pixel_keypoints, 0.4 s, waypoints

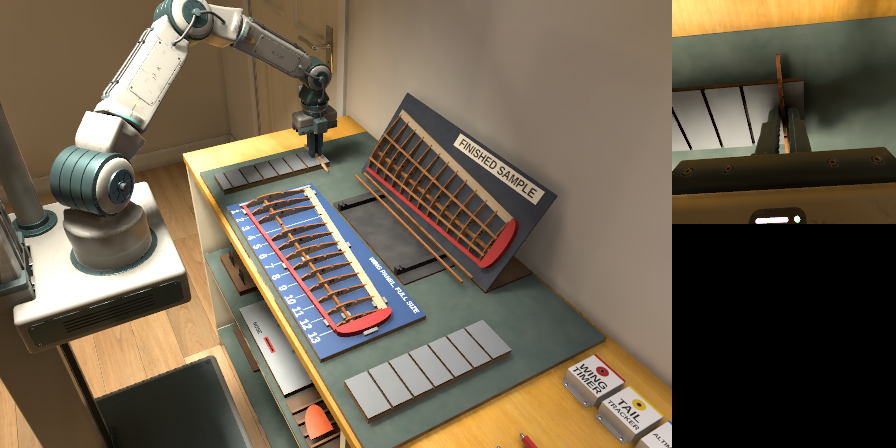R -57 -198 1475, -1 79 61, 88 -28 38, 9. Base. Camera 801, 2 -79 -62

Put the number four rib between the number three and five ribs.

R478330499476392500482389498
